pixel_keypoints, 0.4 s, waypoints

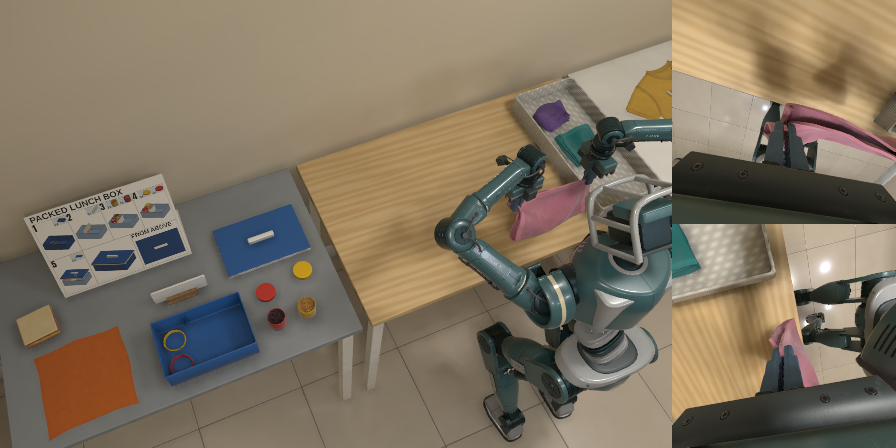R 759 -135 1861, 4 58 81, 39 74 -55, 3. L 528 -53 1812, 4 58 81, 88 -40 24, 4. Base. Camera 2601, -1 -53 -85

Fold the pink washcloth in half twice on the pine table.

R740393551726425550729430553 L669432553662464552657467553 B500500500
